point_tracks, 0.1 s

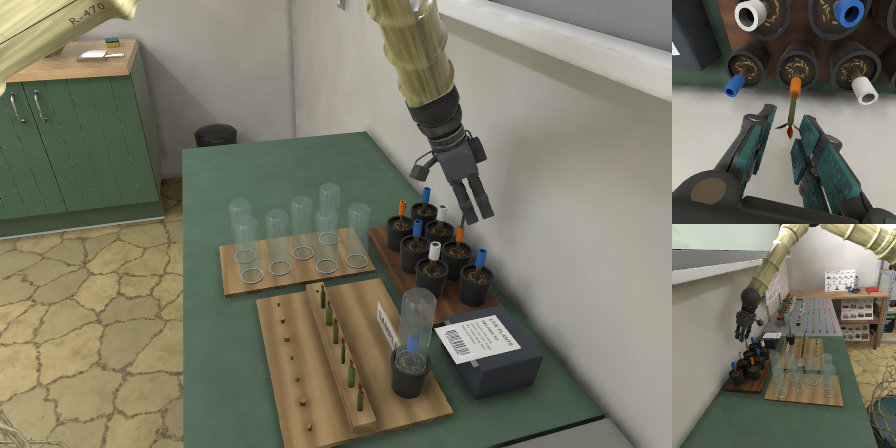R 265 -33 888, 46 75 48, 3 -56 83, 30. Base. Camera 644, 1 -83 -55
0: (453.4, 153.9, 0.830)
1: (477.4, 212.5, 0.868)
2: (471.7, 198.8, 0.909)
base: (0.000, 0.000, 0.000)

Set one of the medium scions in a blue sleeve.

0: (452.1, 150.6, 0.827)
1: (476.2, 209.7, 0.864)
2: (470.5, 196.0, 0.905)
